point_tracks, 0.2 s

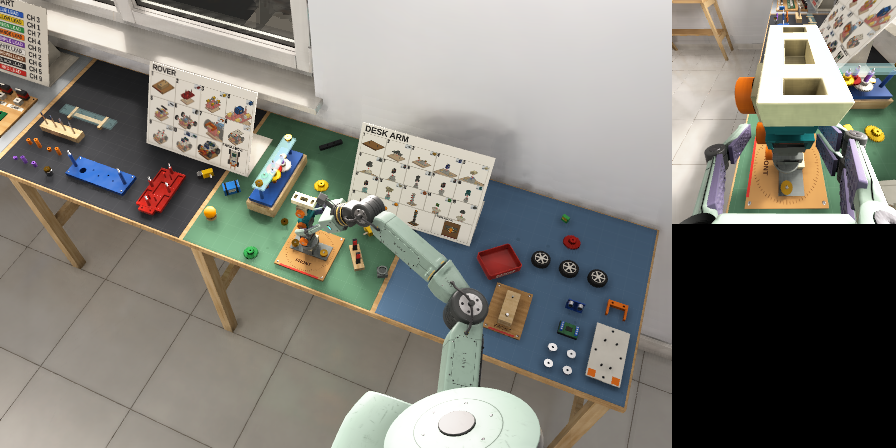R -86 -11 1828, -70 10 71, 41 -75 51, 82. Base. Camera 1669, -3 -57 -82
0: (334.4, 215.1, 1.743)
1: (298.1, 232.5, 1.802)
2: (313.3, 206.7, 1.854)
base: (0.000, 0.000, 0.000)

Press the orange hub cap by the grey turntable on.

0: (334.6, 219.6, 1.761)
1: (298.7, 236.7, 1.820)
2: (313.8, 211.0, 1.872)
